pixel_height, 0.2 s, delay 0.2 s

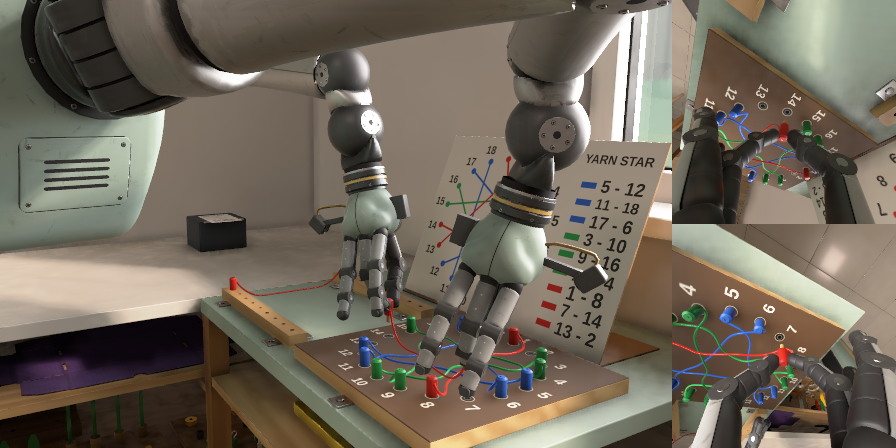R 142 237 608, -26 96 7, -50 -7 -87, 7, tips 0 -14 144, 23 79 145, 0 11 146, -23 77 145. L 70 237 804, 19 96 -19, 52 7 85, 7, tips 0 12 145, 23 -84 143, 0 -12 146, -23 -78 145. Base. Camera 313, 0 17 99, 100 0 0

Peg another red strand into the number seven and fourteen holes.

R470359064500500500493t500509496i500500500m500485493r500501500 L387305064500500500493t500489496i500495497m500517493r500500500
